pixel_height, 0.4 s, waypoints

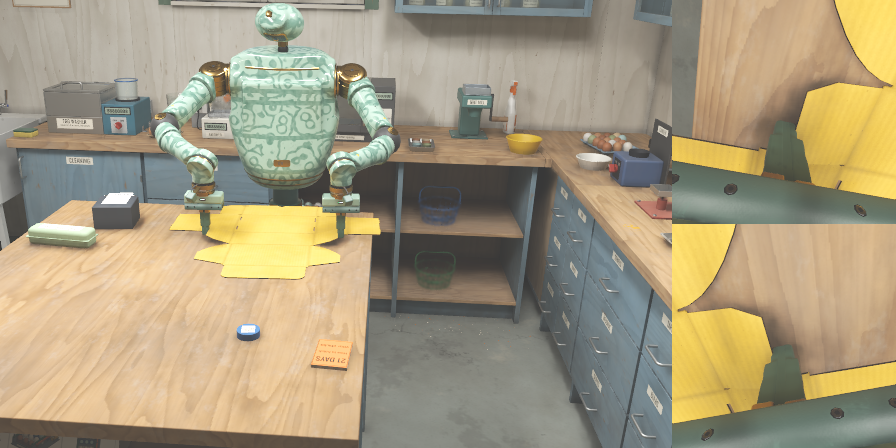R -384 745 1928, 0 100 0, -100 0 2, 0. L 28 746 1923, 1 100 0, -100 1 1, 0. Base. Camera 764, 1 35 94, 100 -2 0

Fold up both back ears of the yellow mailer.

R213218055500499500500 L332221056500500501501 B500500500
